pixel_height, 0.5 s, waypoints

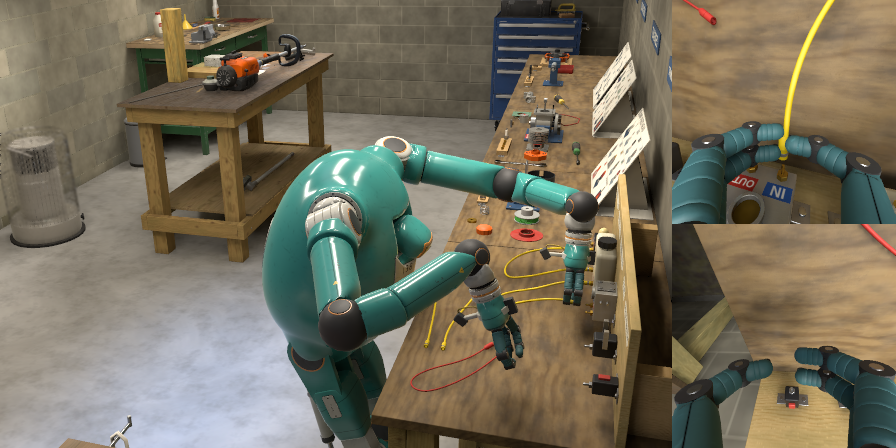R 331 850 1294, 36 90 -22, 33 10 94, 21, tips 0 -20 129, 12 18 130, -12 18 130. L 530 881 1582, -9 97 -22, 27 24 93, 2, tips 0 10 128, 12 -8 131, -12 -10 130. Base. Camera 954, -1 38 92, 100 3 0

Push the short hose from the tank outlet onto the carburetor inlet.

R513361104500500500501t500500500i500500500m500500500 L575305070498497495498t500489492i500512493m500510494
